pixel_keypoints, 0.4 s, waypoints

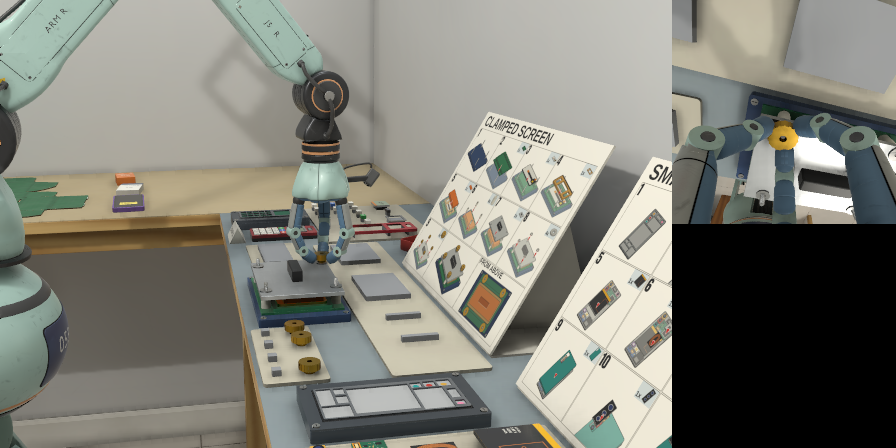R -23 46 1307, 1 97 23, -8 23 -97, 20, tips 0 -18 146, 16 9 146, -15 9 146. Base. Camera 410, -1 -97 -24

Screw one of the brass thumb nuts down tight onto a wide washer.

R484430500491539491478543509t500513494i485491492m512487492 B500500500
